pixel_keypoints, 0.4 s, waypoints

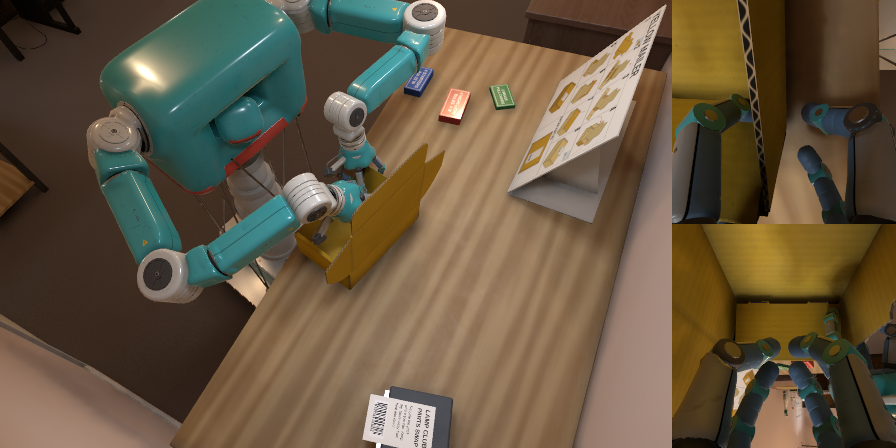R 59 -44 1008, 52 0 86, -20 -97 12, 15, tips 0 -13 123, 14 0 123, 0 15 124, -15 0 124. L 67 -106 1143, 22 61 76, -97 14 17, 42, tips 0 27 122, 29 0 123, 0 -28 122, -25 0 122. Base. Camera 939, -12 -54 -83

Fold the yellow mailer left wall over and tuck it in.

R516469566555438526551425518t500509496i487500493m500486493r514500493 L517381501513438501541431500t500502501i501500501m500498501r496500501 B500500500
